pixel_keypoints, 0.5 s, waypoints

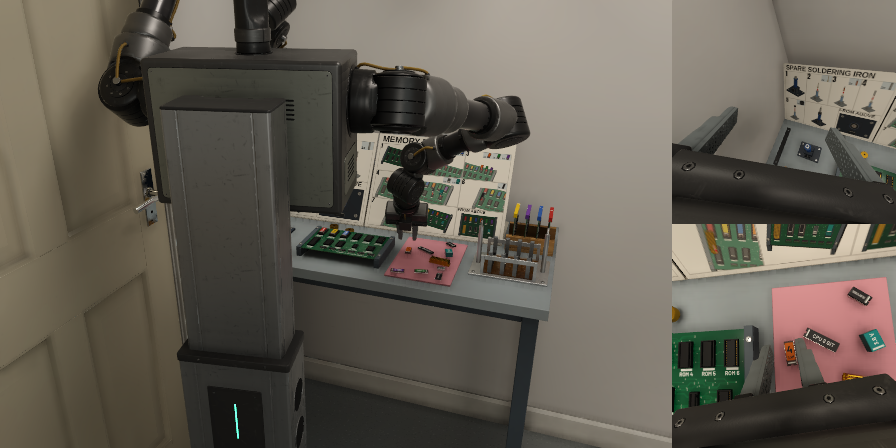R 201 31 1702, 11 61 78, 98 7 -20, 28. L -189 -407 1617, -16 25 96, 91 42 4, 110. Base. Camera 749, -1 -92 -39

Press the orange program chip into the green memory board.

R569480501563518502580520501 L431236500451287500407256500 B500500500
